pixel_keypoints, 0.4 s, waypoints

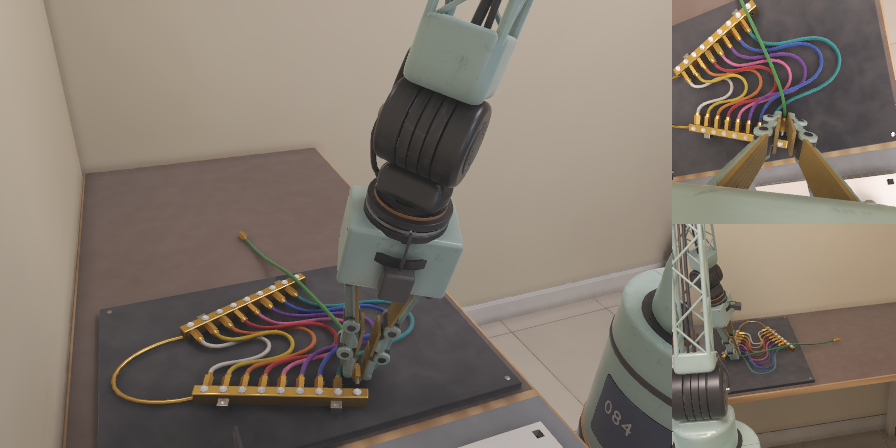R 31 175 718, -17 78 61, 98 16 7, 11. Base. Camera 547, 2 -87 -48

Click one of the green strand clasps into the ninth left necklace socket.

R543615492514709493529712492 B500500500
